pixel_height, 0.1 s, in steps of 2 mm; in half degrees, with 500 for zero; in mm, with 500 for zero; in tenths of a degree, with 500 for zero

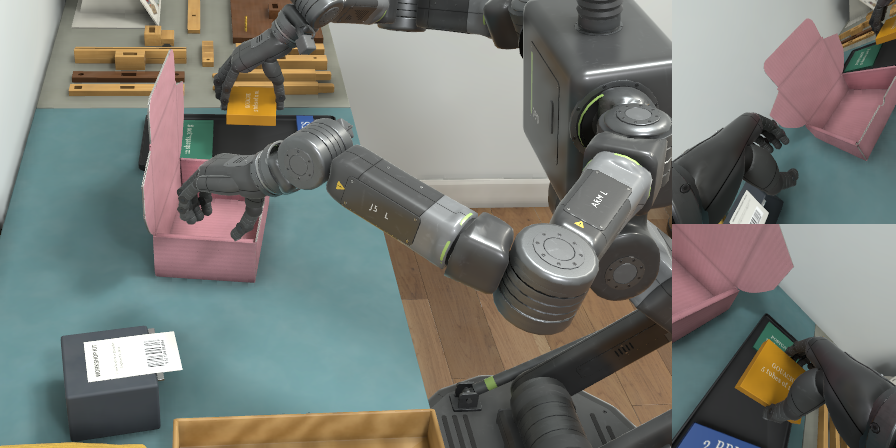R -102 840 1661, 0 99 12, -100 0 -5, 81, tips 16 1 125, 21 97 126, 4 97 125, -12 96 121, -27 95 107. L -113 769 1170, -23 96 14, 82 26 -51, 40, tips 15 -19 124, 21 -74 125, 4 -75 125, -13 -75 121, -27 -77 109. Base. Camera 1722, 3 55 84, 100 -5 0

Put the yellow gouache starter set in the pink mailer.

R248105449501504500485t500511501i500494501m500497500r500497500l500501500 L220219477500500500500t500500500i500500500m500500500r500500500l499500500 B500500500
